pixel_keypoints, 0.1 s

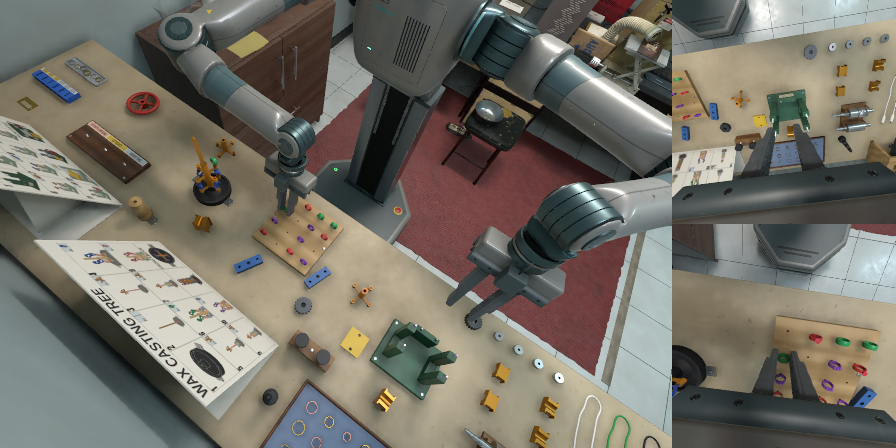R -142 -45 927, -21 55 81, 81 56 -18, 21. L 237 152 609, -27 62 73, 81 56 -18, 35. Base. Camera 1696, 12 -46 -88

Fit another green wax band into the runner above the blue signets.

R453429487447469486452474490 L668571500 B500500500
